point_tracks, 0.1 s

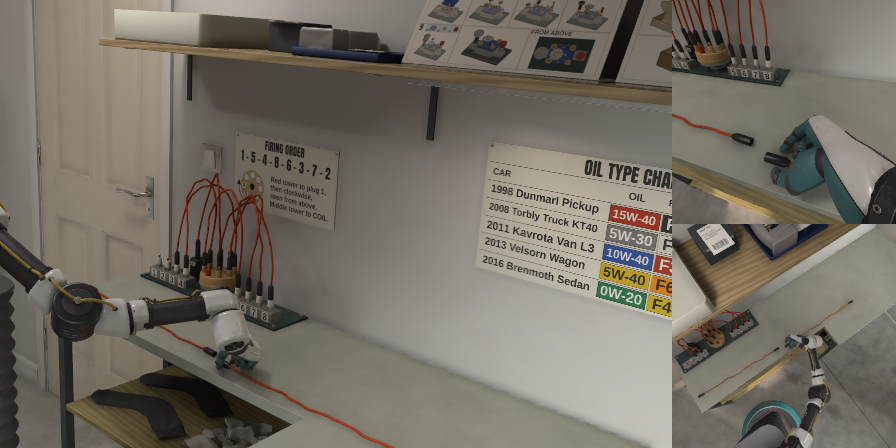R -261 332 1784, -49 66 57, 65 -15 74, 15, tips 15 26 124, 15 68 125, 6 43 74, -10 40 66, -22 39 59. Base. Camera 1595, 6 -97 -25
0: (247.4, 332.5, 1.716)
1: (220.6, 363.5, 1.771)
2: (231.6, 359.4, 1.797)
3: (0.015, 0.026, 0.124)
4: (0.015, 0.068, 0.125)
5: (0.006, 0.043, 0.074)
6: (-0.010, 0.040, 0.066)
7: (-0.022, 0.039, 0.059)
base: (0.000, 0.000, 0.000)

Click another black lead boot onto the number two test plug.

0: (247.2, 333.5, 1.716)
1: (220.4, 364.5, 1.771)
2: (231.5, 360.3, 1.797)
7: (-0.021, 0.039, 0.059)
